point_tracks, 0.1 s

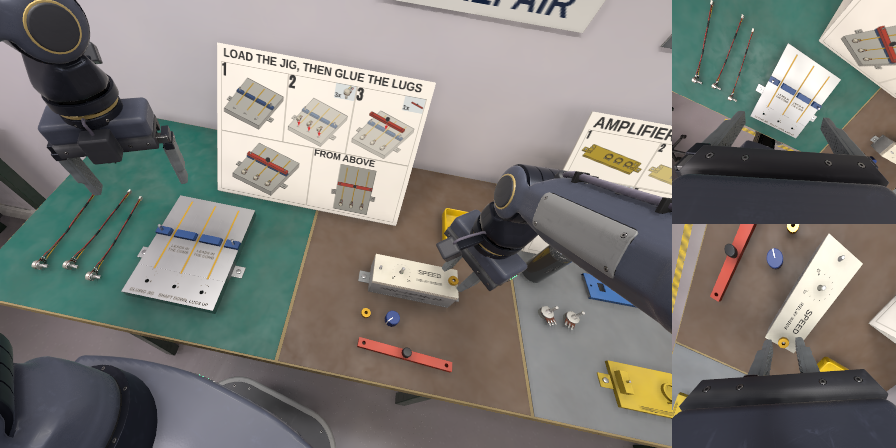R 215 91 548, -9 55 83, -45 -76 46, 32. L -297 -67 465, -8 55 83, 96 -17 21, 110. Base. Camera 575, 8 -56 -83
0: (490.1, 239.7, 0.448)
1: (465.4, 286.7, 0.535)
2: (446.9, 261.9, 0.560)
10: (93.0, 110.4, 0.365)
11: (184.1, 172.7, 0.478)
12: (89.6, 184.7, 0.451)
base: (0.000, 0.000, 0.000)

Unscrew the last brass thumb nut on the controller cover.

0: (486.8, 243.9, 0.463)
1: (462.6, 289.8, 0.549)
2: (447.1, 264.5, 0.575)
10: (92.9, 110.4, 0.365)
11: (184.0, 172.7, 0.478)
12: (89.6, 184.7, 0.451)
